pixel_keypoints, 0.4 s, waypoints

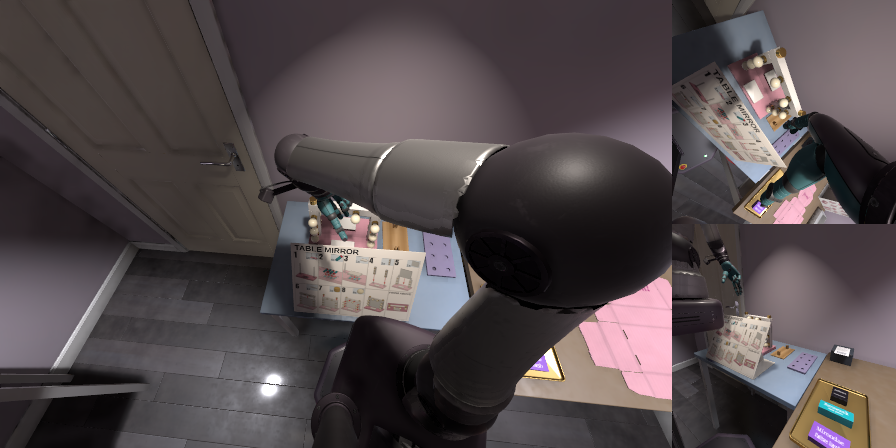R 18 1 607, 46 78 41, 1 -47 88, 96, tips 15 -12 123, 24 105 125, 6 106 125, -10 40 66, -21 39 60. Base. Camera 945, 0 -53 -85

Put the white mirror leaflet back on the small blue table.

R482437499506516497506484498t500500500i500501500m500500500r500501499l500500500 B500500500
